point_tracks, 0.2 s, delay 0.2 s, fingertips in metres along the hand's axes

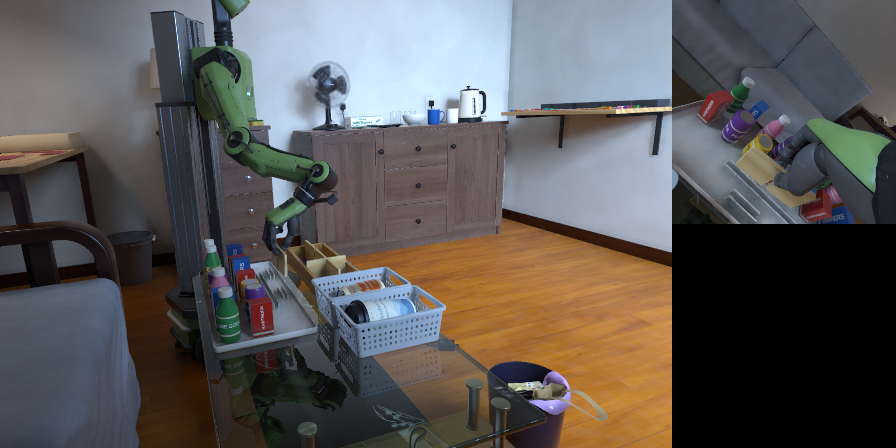R -149 66 1182, -13 93 34, -90 3 -44, 1, tips 15 39 124, 24 56 125, 7 55 126, -10 41 57. Base. Camera 903, -4 -97 -24
0: (282.7, 204.8, 1.142)
1: (282.2, 247.9, 1.187)
2: (274.4, 248.4, 1.178)
3 thumb: (0.015, 0.039, 0.124)
4 index: (0.024, 0.056, 0.125)
5 middle: (0.007, 0.055, 0.126)
6 ring: (-0.010, 0.041, 0.057)
base: (0.000, 0.000, 0.000)

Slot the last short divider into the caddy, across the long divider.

0: (274.0, 199.6, 1.150)
1: (273.3, 244.5, 1.182)
2: (266.8, 245.2, 1.169)
3 thumb: (0.017, 0.052, 0.120)
4 index: (0.023, 0.051, 0.123)
5 middle: (0.006, 0.047, 0.122)
6 ring: (-0.010, 0.042, 0.056)
